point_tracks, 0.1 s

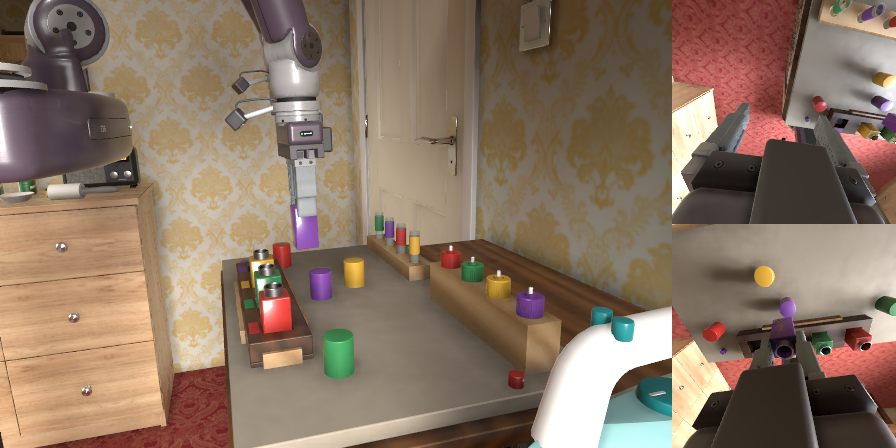R -49 -27 714, 5 97 22, 29 20 -94, 33. L -98 -149 976, 5 97 22, 24 21 -95, 94. Base. Camera 291, -4 -97 -22
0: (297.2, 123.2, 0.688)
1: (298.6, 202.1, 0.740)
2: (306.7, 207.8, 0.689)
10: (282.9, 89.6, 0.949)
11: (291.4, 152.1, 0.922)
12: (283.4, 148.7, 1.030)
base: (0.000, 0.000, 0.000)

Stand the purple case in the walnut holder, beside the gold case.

0: (270.2, 119.0, 0.718)
1: (274.6, 196.6, 0.754)
2: (276.5, 198.5, 0.735)
